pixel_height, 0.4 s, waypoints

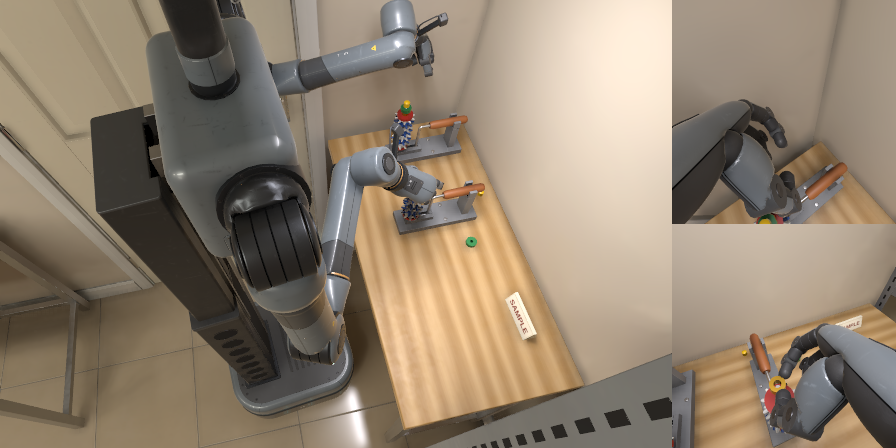R 186 903 622, 11 80 59, 88 19 -44, 4, tips 17 30 108, 25 59 109, 6 44 67, -13 41 59. L 227 829 920, 44 87 -22, -4 -23 -97, 17, tips 17 -23 108, 26 -69 109, 6 -44 75, -13 -40 66. Base. Camera 1129, -1 87 49, 100 2 0

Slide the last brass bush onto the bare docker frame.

R418184209500500500496t501504498i500497498m500500500r500500500 L429068299500500500501t500500500i501500500m500500500r500500500 B500500500
